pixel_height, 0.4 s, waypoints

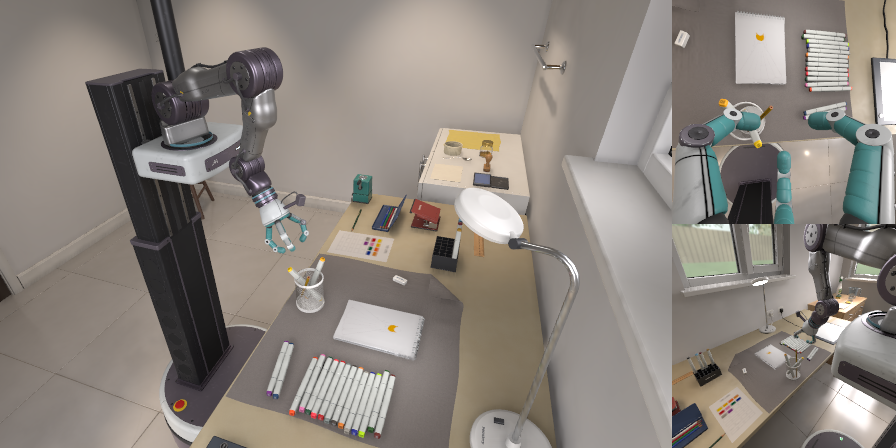R -115 558 802, 46 82 -33, -72 12 -69, 51, tips 0 -32 114, 28 16 114, -28 16 114. Camera 795, -1 52 85, 100 2 0

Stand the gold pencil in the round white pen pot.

R292243249505500508517t500491508i507504506m493504506
